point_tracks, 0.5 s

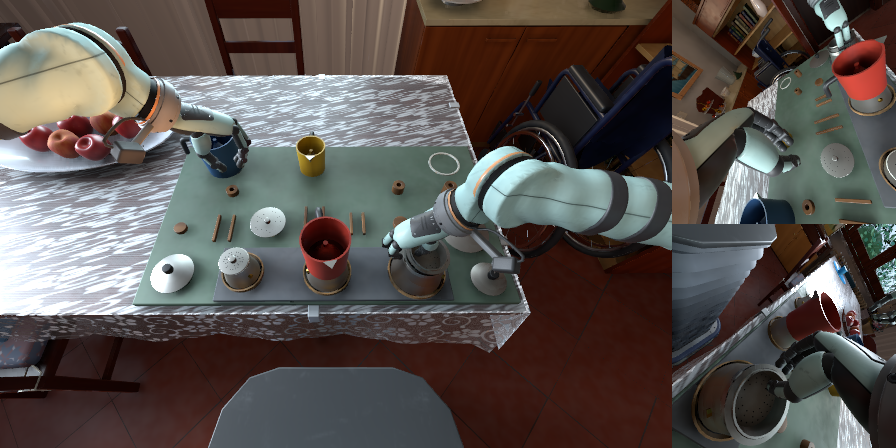R 125 48 491, 14 41 90, -99 5 13, 20, tips 13 24 104, 18 56 105, 3 56 105. L -173 -99 468, -1 52 85, -87 42 -27, 15, tips 12 -26 104, 18 -53 105, 4 -53 105. Head 0 49. Camera 1318, 0 -52 -85
0: (416.0, 221.9, 0.383)
1: (420.0, 250.8, 0.488)
2: (396.3, 251.8, 0.493)
3: (0.013, 0.024, 0.104)
4: (0.018, 0.056, 0.105)
5: (0.003, 0.056, 0.105)
10: (200.1, 96.1, 0.366)
11: (218.8, 166.4, 0.463)
12: (239.3, 158.5, 0.473)
13: (0.012, -0.026, 0.104)
14: (0.018, -0.053, 0.105)
15: (0.004, -0.053, 0.105)
head: (0.001, 0.856)

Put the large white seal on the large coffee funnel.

0: (437.3, 207.3, 0.356)
1: (452.2, 240.6, 0.458)
2: (396.3, 243.0, 0.469)
3: (0.013, -0.003, 0.104)
4: (0.018, 0.082, 0.105)
5: (0.003, 0.081, 0.105)
10: (200.0, 96.1, 0.366)
11: (218.7, 166.4, 0.463)
12: (239.3, 158.5, 0.473)
